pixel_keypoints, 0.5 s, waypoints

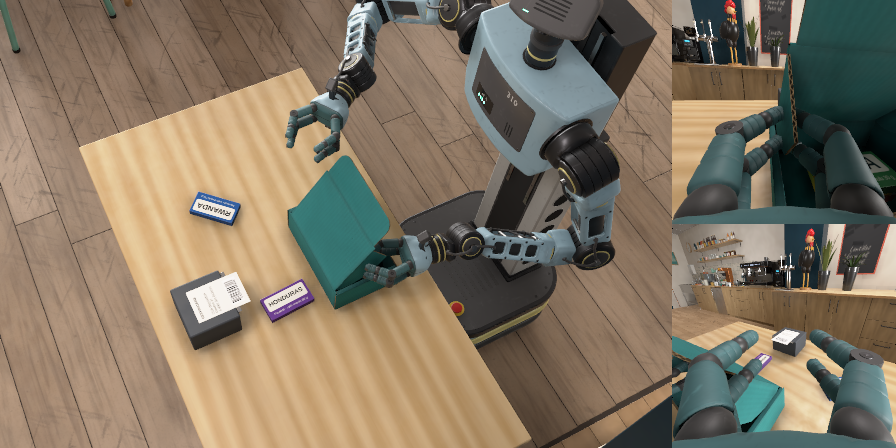R -65 -166 1637, -51 76 -40, -86 -45 23, 53, tips 19 -34 131, 19 35 131, -19 34 131, -19 -34 131. L 69 91 1630, -95 25 -20, -32 -84 43, 0, tips 19 7 130, 19 -7 130, -19 -7 130, -19 6 130. Base. Camera 1567, 4 -50 -87

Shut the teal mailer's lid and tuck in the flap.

R485313446482403470446382461t500500500i500500500m500500500r500500500 L584541500530557500533570500t500487493i500514493m500516492r500484491 B500500500
